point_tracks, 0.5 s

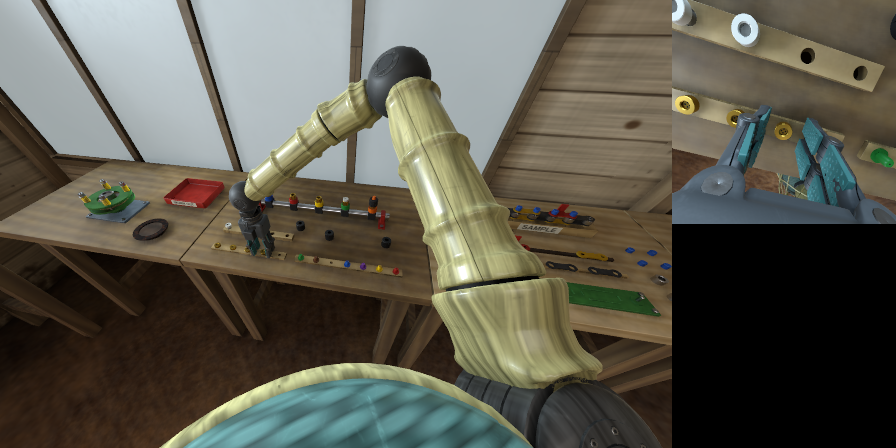R -261 87 835, 0 73 69, 98 12 -14, 44. Head -22 43. Camera 666, 0 -73 -69
0: (253.6, 223.1, 0.753)
1: (253.3, 246.3, 0.839)
2: (270.2, 248.8, 0.831)
head: (-0.389, 0.755)

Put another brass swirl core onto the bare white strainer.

0: (253.6, 223.3, 0.752)
1: (257.3, 247.1, 0.837)
2: (266.3, 248.4, 0.833)
